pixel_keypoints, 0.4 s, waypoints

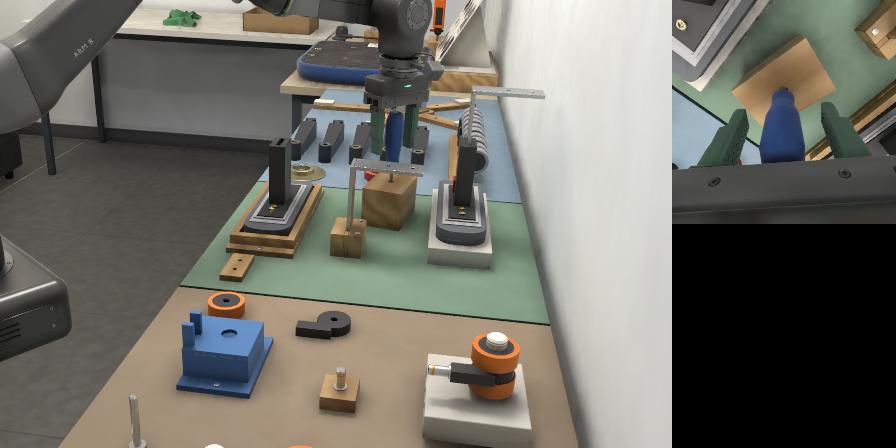R 100 -140 1263, -4 92 39, -78 21 -59, 66. Base. Camera 1267, 3 -92 -40

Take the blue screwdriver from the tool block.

R561278501565377491545383510 B500500500
